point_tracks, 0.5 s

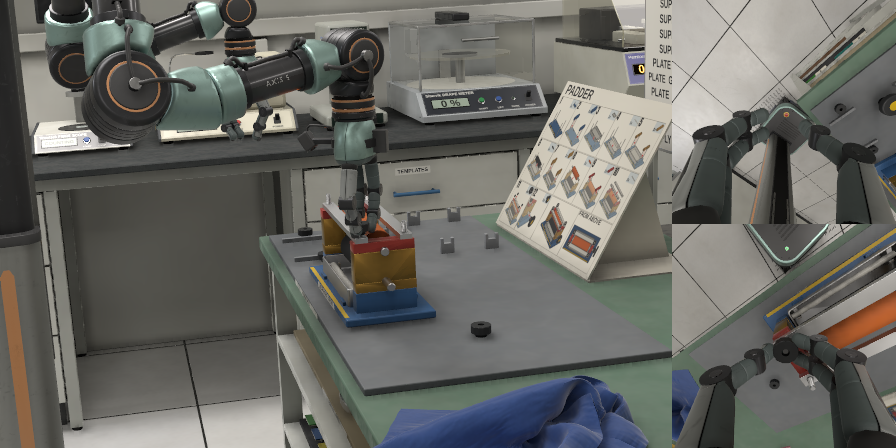R 33 -1 1560, 5 97 23, 32 -24 92, 16, tips 0 -17 145, 12 16 146, -12 16 146. L -173 -178 2164, 5 97 23, 83 8 -55, 32, tips 0 25 146, 12 -24 147, -12 -24 147. Base. Camera 1332, -5 -97 -23
0: (354.0, 137.4, 1.533)
1: (354.5, 225.7, 1.544)
2: (362.3, 219.6, 1.577)
3: (0.000, -0.017, 0.145)
4: (0.012, 0.016, 0.146)
5: (-0.012, 0.016, 0.146)
10: (240.9, 68.6, 2.137)
11: (256.1, 131.4, 2.150)
12: (234.8, 130.4, 2.179)
13: (0.000, 0.025, 0.146)
14: (0.012, -0.024, 0.147)
15: (-0.012, -0.024, 0.147)
base: (0.000, 0.000, 0.000)

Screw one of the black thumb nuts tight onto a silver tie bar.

0: (352.4, 136.5, 1.535)
1: (349.0, 222.2, 1.561)
2: (364.2, 221.1, 1.564)
3: (0.000, 0.007, 0.133)
4: (0.012, -0.001, 0.139)
5: (-0.012, -0.004, 0.138)
10: (240.8, 68.6, 2.137)
11: (256.0, 131.5, 2.150)
12: (234.7, 130.4, 2.179)
14: (0.012, -0.025, 0.147)
